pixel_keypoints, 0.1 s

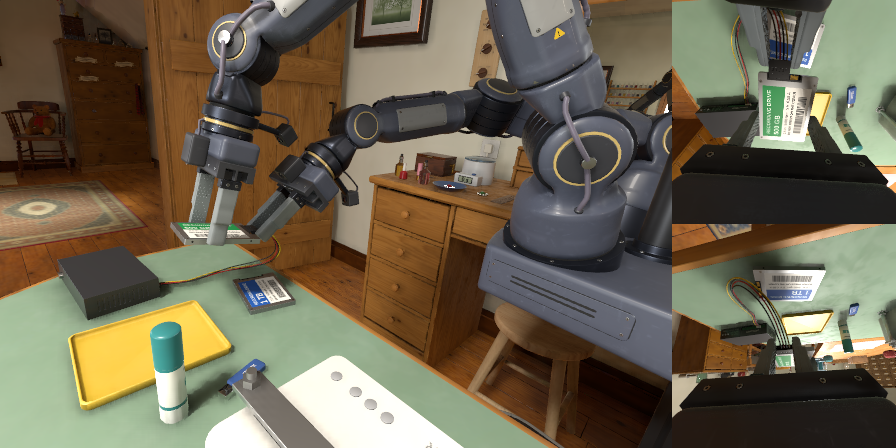R -114 7 533, -65 73 -21, 59 31 -74, 23. L -171 2 470, -27 95 17, 59 31 -75, 69. Camera 294, 7 -94 -33

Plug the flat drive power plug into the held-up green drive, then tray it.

R477422501422502485429508517 L392368502384516512364489497
